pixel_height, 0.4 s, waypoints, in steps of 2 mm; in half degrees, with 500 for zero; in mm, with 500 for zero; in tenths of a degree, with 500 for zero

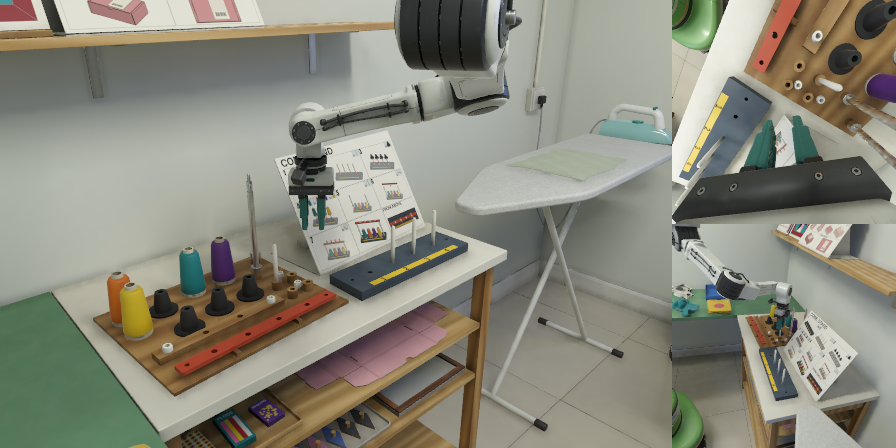R -59 439 1093, 0 100 0, -100 1 6, 26. Base. Camera 1396, -1 38 93, 100 2 0

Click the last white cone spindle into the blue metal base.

R272231474500500500500 B500500500
